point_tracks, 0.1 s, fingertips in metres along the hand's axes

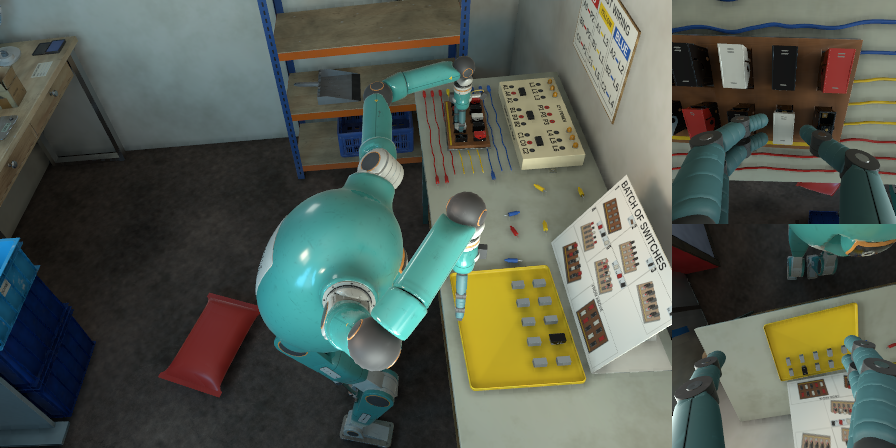R 270 131 1241, 12 66 74, 17 -75 64, 126, tips 0 -75 146, 12 74 147, -12 74 147. L 440 -356 2026, 12 63 76, -8 77 -63, 34, tips 0 26 145, 12 -25 146, -12 -25 146. Base. Camera 2188, -12 -66 -74
0: (462.5, 248.5, 1.152)
1: (458.8, 312.0, 1.194)
2: (461.0, 256.9, 1.288)
3 thumb: (0.000, -0.075, 0.146)
4 index: (0.012, 0.074, 0.147)
5 middle: (-0.012, 0.074, 0.147)
10: (461.1, 94.9, 1.934)
11: (460.0, 127.3, 2.009)
12: (459.1, 117.1, 2.043)
13 thumb: (0.000, 0.026, 0.145)
14 index: (0.012, -0.025, 0.146)
15 middle: (-0.012, -0.025, 0.146)
base: (0.000, 0.000, 0.000)

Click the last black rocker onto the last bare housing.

0: (462.5, 248.5, 1.152)
1: (458.8, 312.1, 1.194)
2: (461.0, 257.0, 1.288)
10: (462.0, 90.1, 1.912)
11: (461.1, 123.3, 1.986)
12: (459.7, 112.8, 2.021)
13 thumb: (0.000, 0.027, 0.145)
14 index: (0.012, -0.026, 0.146)
